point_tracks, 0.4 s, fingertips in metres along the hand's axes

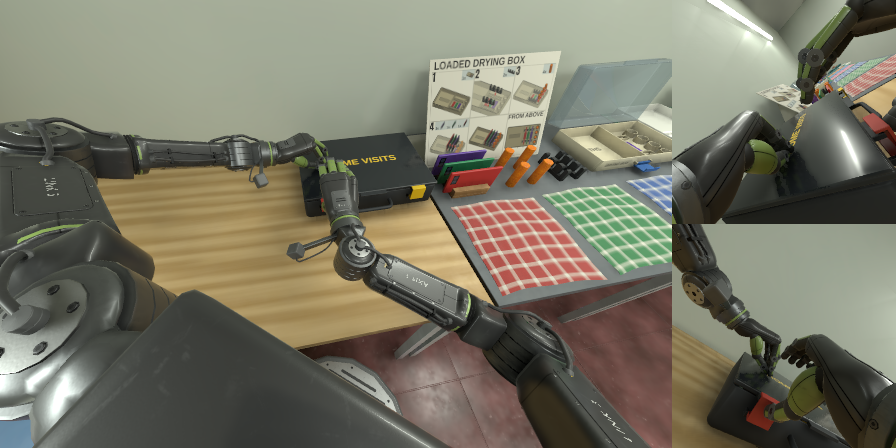R -22 -91 573, -14 -28 95, -11 -95 -29, 75, tips 14 -1 124, 21 88 125, 4 89 125, -13 89 122, -27 89 109. L -35 -164 661, 60 27 75, -70 63 33, 0, tips 13 -48 122, 22 -53 126, 3 -52 126, -12 -50 121, -28 -53 110. Base. Head 28 52. Camera 506, 0 -61 -79
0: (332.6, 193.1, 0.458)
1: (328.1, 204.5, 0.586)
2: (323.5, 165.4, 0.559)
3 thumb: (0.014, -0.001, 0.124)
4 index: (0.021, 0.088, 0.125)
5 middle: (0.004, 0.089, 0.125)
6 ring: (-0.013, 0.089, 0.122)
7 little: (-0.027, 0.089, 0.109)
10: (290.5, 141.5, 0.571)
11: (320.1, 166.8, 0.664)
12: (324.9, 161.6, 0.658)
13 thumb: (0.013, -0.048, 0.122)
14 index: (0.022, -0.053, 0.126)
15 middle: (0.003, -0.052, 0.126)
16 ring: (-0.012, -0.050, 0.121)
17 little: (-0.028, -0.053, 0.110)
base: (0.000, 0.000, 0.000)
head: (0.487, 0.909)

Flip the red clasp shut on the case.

0: (333.0, 192.3, 0.462)
1: (328.0, 199.6, 0.587)
2: (324.4, 167.9, 0.564)
3 thumb: (0.016, 0.019, 0.124)
7 little: (-0.028, 0.091, 0.108)
10: (290.6, 142.8, 0.575)
11: (319.7, 168.1, 0.668)
12: (324.6, 163.0, 0.662)
13 thumb: (0.016, -0.059, 0.116)
14 index: (0.022, -0.042, 0.123)
15 middle: (0.004, -0.046, 0.123)
16 ring: (-0.012, -0.049, 0.121)
17 little: (-0.028, -0.051, 0.110)
